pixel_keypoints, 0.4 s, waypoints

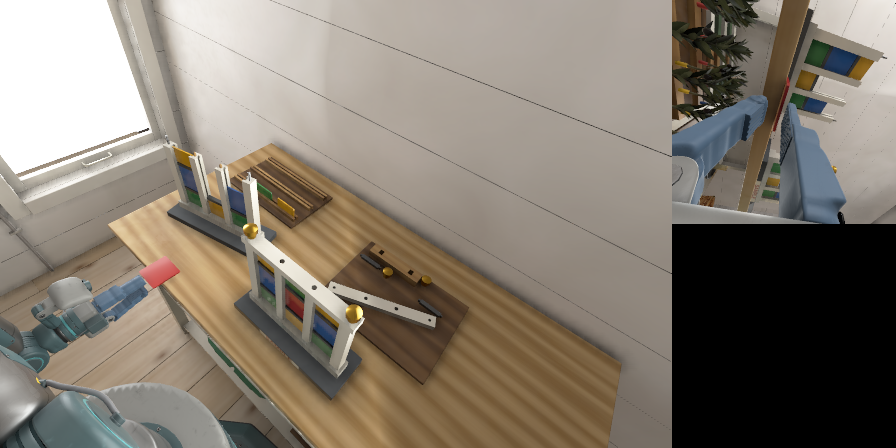R -500 150 816, 65 -51 57, 11 -67 -73, 22. Base. Camera 1500, 11 -67 -73

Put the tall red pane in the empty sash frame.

R264625519
